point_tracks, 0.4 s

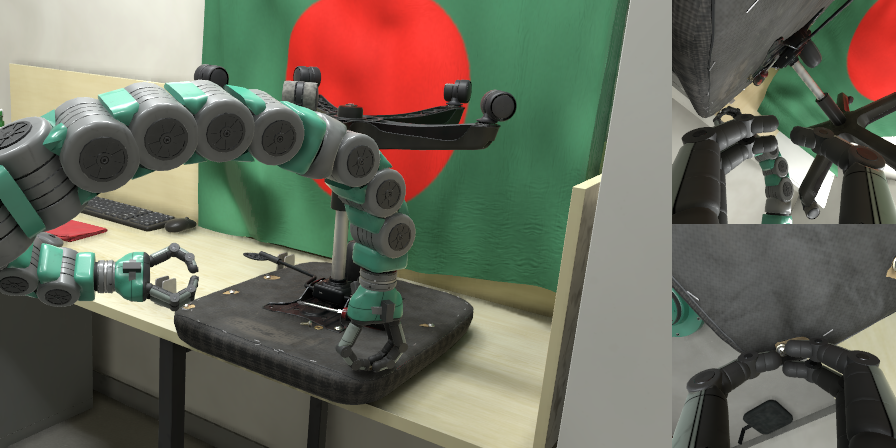R 56 240 1201, -7 97 25, 90 -5 44, 1, tips 0 -11 128, 12 9 130, -12 6 130. L -253 95 1336, 97 1 23, -11 -86 50, 11, tips 0 15 130, 12 -13 131, -12 -14 131. Camera 591, 7 -97 -25
0: (375.1, 300.2, 1.171)
1: (363.4, 369.2, 1.196)
2: (374.7, 367.4, 1.206)
3: (0.000, -0.011, 0.128)
4: (0.012, 0.009, 0.130)
5: (-0.012, 0.006, 0.130)
10: (129.7, 275.4, 1.309)
11: (197.3, 267.3, 1.344)
12: (197.5, 282.4, 1.328)
13: (0.000, 0.015, 0.130)
14: (0.012, -0.013, 0.131)
15: (-0.012, -0.014, 0.131)

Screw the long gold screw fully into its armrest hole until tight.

0: (371.8, 301.0, 1.171)
1: (360.3, 367.4, 1.205)
2: (371.1, 370.7, 1.196)
3: (0.000, -0.010, 0.128)
4: (0.012, 0.007, 0.129)
5: (-0.012, 0.005, 0.129)
10: (129.8, 275.4, 1.309)
11: (197.4, 267.4, 1.344)
12: (197.6, 282.4, 1.328)
14: (0.012, -0.014, 0.131)
